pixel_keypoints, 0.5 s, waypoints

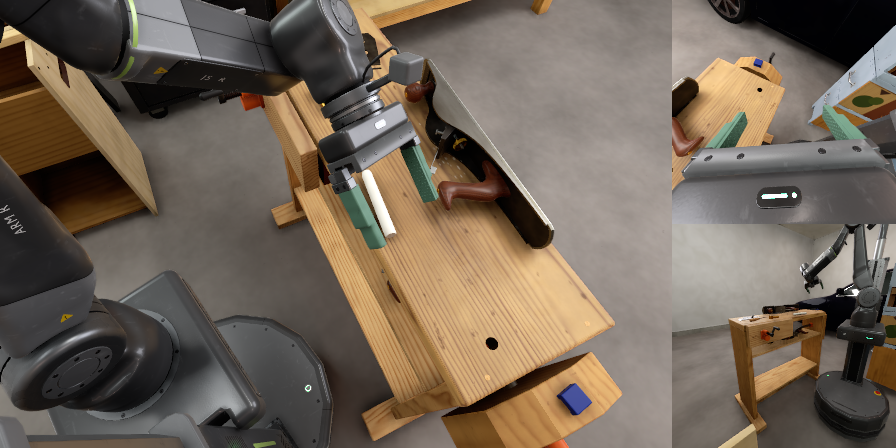R 80 -13 464, 44 87 21, -64 47 -61, 110. Camera 1456, -1 -47 -88

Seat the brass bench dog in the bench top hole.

R480261692547353661489406706
